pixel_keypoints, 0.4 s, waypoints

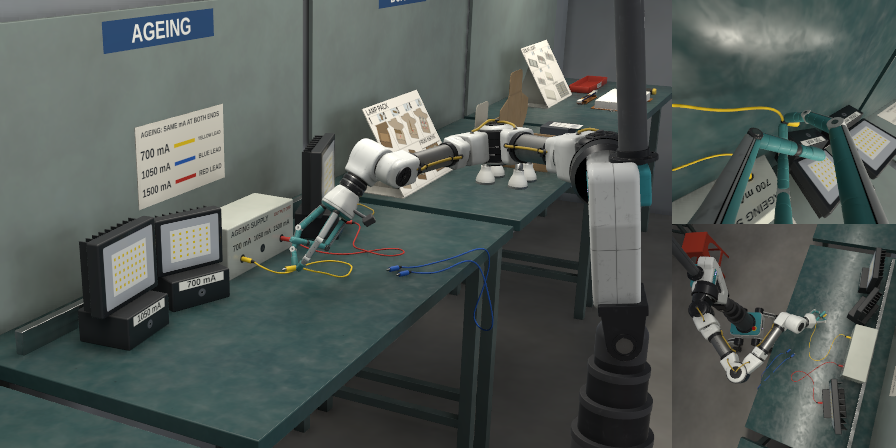R -82 94 2141, -56 83 -7, -67 -49 -56, 34, tips 0 53 154, 8 2 199, -8 2 199. Base. Camera 811, 1 -95 -30

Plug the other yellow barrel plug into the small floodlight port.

R492495500473571502452550498t500499500i475496490m525496490 B526596497
